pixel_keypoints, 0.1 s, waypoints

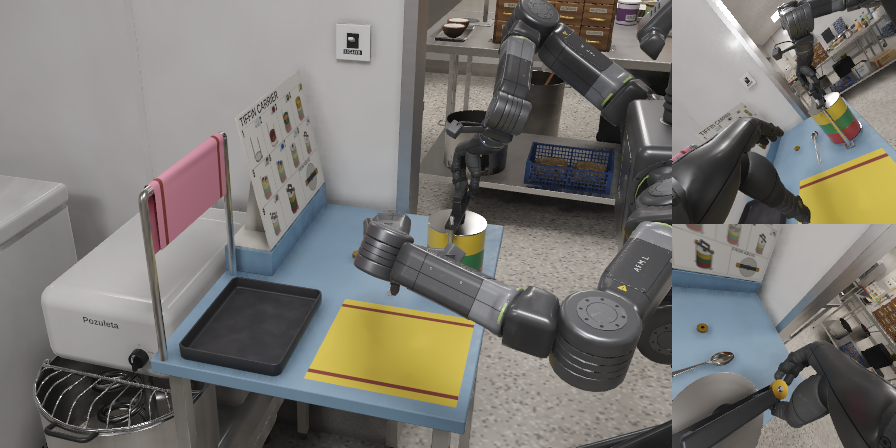R 278 -77 1537, 0 89 45, -31 -43 85, 24, tips 16 25 124, 24 64 126, 6 65 125, -10 42 56, -22 42 51. L 105 59 1242, 6 55 84, -10 84 -54, 96, tips 15 12 123, 21 -106 124, 4 -106 125, -13 -107 122, -28 -104 102. Base. Camera 1642, 0 -89 -45

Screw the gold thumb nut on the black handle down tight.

R633365500634452498623438502t500499500i500505500m500504500r500500502l500499502 L560492500 B500499500
